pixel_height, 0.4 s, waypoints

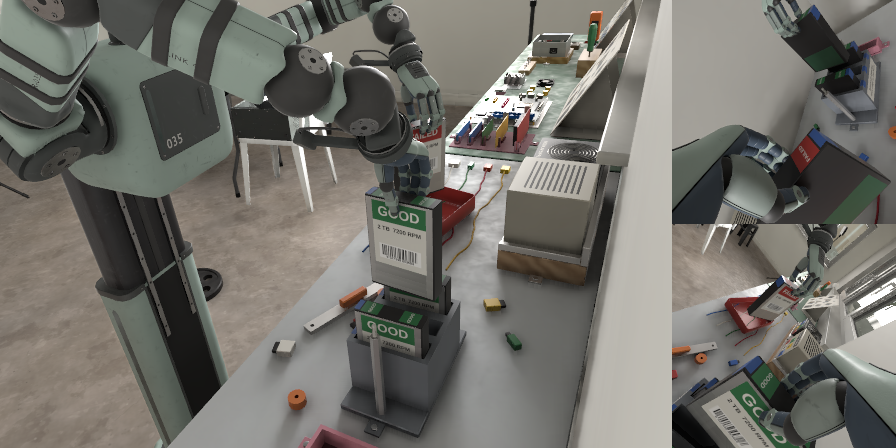R 51 336 616, 1 100 3, 52 -3 86, 20, tips 12 23 104, 14 56 105, 3 56 105, -11 55 102. L 123 353 934, 3 100 -4, -43 6 90, 21, tips 12 -23 104, 18 -56 105, 4 -57 105, -10 -57 103. Base. Camera 650, -5 51 86, 99 11 0

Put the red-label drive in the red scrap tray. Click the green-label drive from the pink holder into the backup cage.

R398229269500500500485t504540479i503476490m501490496r501494498 L422129258501470499485t500470486i499517493m500509497r500506499 B500500500
